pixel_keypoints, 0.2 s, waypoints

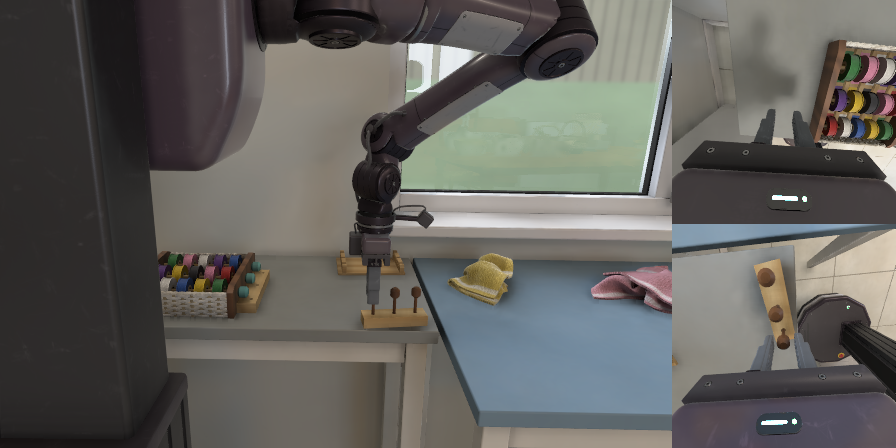R 67 126 853, -1 96 26, -2 26 -96, 29. L -484 2 957, -1 96 27, 100 2 -1, 24. Camera 411, 1 -96 -27

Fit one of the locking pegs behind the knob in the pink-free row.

R538507500534598484536604517 L258414500276501500254500500
